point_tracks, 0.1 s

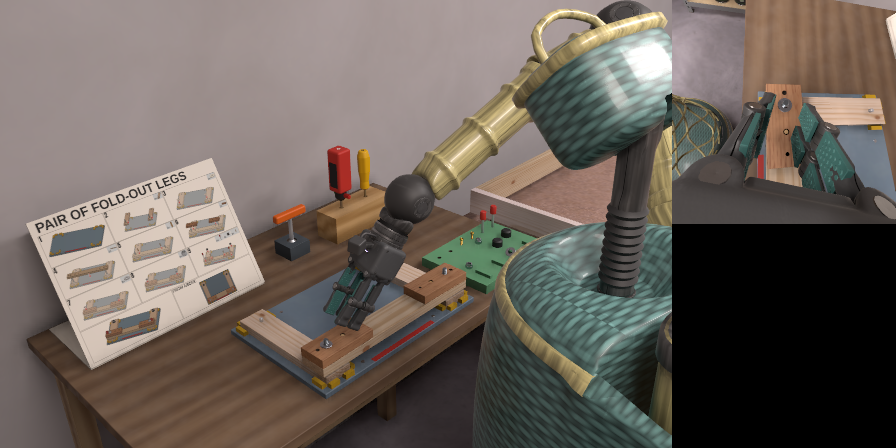R 16 157 1293, -48 86 14, -46 -39 80, 31. Camera 862, -5 -89 -46
0: (377.1, 253.2, 1.276)
1: (350.7, 318.4, 1.272)
2: (337.2, 304.4, 1.313)

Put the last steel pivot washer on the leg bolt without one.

0: (401.1, 243.2, 1.295)
1: (377.1, 308.1, 1.293)
2: (362.6, 294.7, 1.333)
